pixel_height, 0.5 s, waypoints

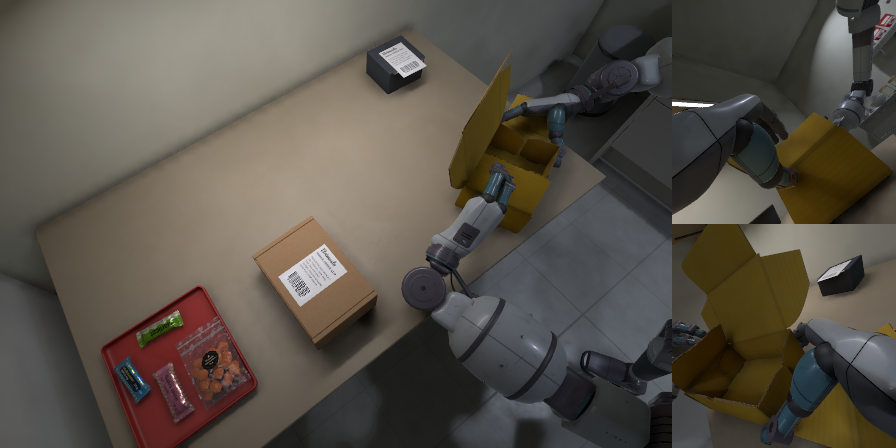R 416 743 569, -42 49 -77, -87 1 49, 119, tips 21 -25 145, 30 143 143, 7 141 148. L 285 657 408, 42 31 85, -33 93 -18, 57, tips 21 -16 153, 30 -93 155, 6 -94 155. Base. Camera 776, -4 89 45, 100 4 0

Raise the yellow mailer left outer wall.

R519150031500500499500t500510504i500495503m499493502 L487190113500500500458t502473496i500517496m500511498 B500500500
